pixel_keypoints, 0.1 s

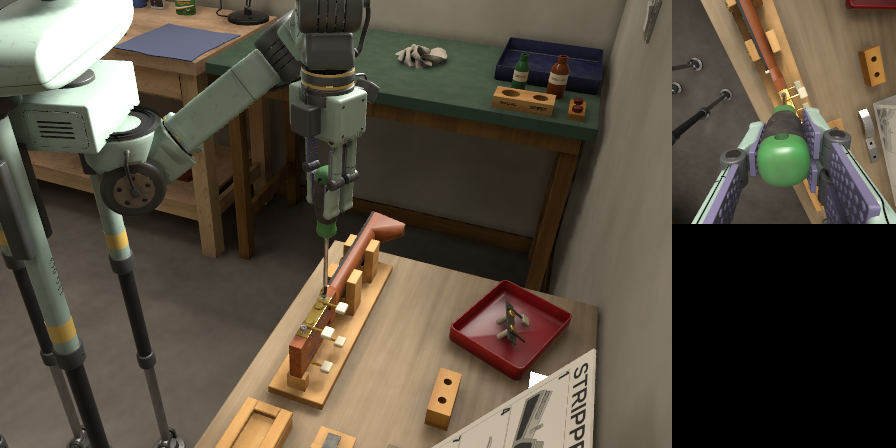R -13 -38 782, -2 85 53, 72 38 -58, 31. Base. Camera 689, 3 -82 -57

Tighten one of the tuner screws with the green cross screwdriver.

R489333504478452501499469506 B500500500
